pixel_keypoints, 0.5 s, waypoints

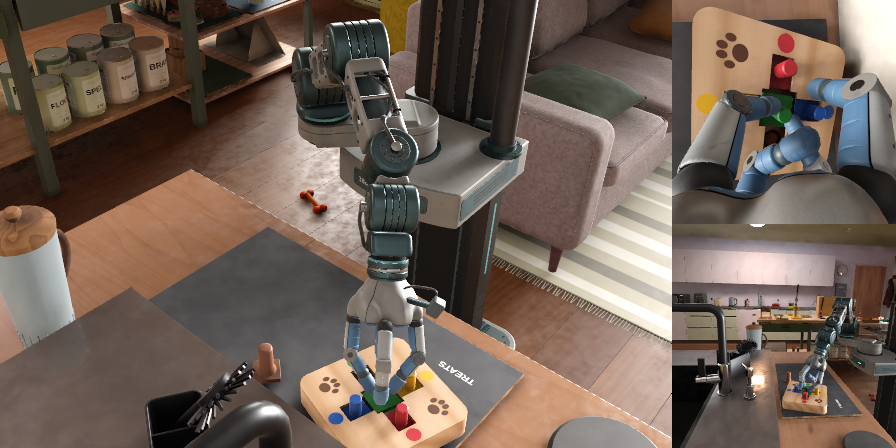R 67 235 1122, -5 99 13, -100 -6 4, 13, tips 0 -18 158, 48 0 158, 0 14 159, 23 0 98. Camera 1712, 0 -81 -59

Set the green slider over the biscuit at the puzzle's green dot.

R535596522537710522524709521t500508497i500500500m500488494r500500500
